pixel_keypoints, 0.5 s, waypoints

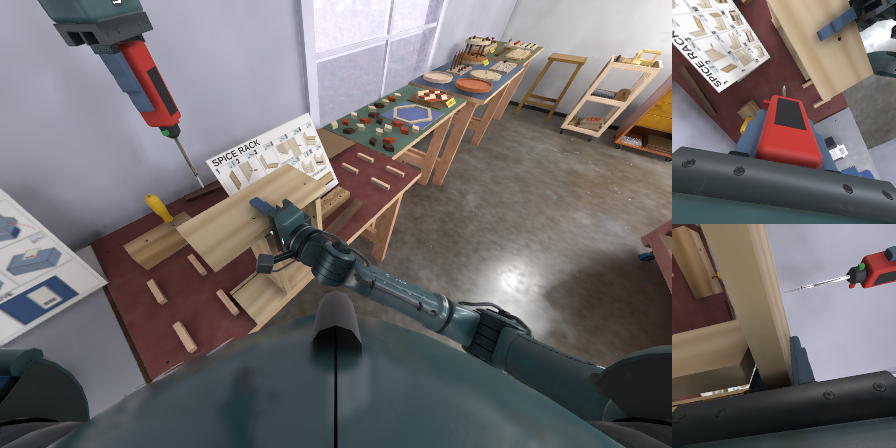R -164 -35 472, -76 -50 41, 1 -65 -76, 16. L -294 -202 355, 0 66 75, 6 75 -66, 42. Base. Head 0 49. Camera 1405, 0 -66 -75

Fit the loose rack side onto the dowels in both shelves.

R462524521425486508423476534 L252146498306318508322299490 E500500
